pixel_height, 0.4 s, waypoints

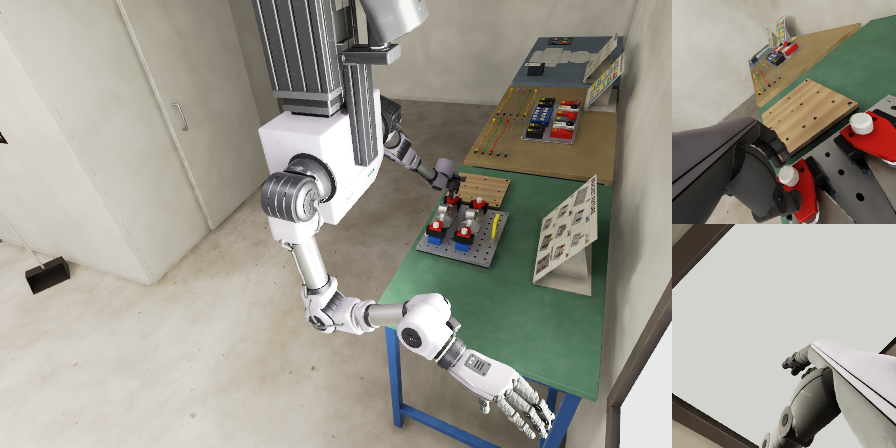R 229 747 365, 35 84 -42, 70 -53 -48, 96, tips 15 -12 123, 26 105 124, 5 106 125, -16 106 122, -40 102 103. L 413 1052 1543, 0 100 0, -50 0 -87, 39, tips 15 -20 124, 23 -74 125, 5 -74 125, -11 -40 65, -27 -38 58. Base. Camera 1152, -8 60 80, 99 13 0

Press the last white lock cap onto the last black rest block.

L452193101500500500499t500499500i500500500m500500500r500500501l500501502 B500500500
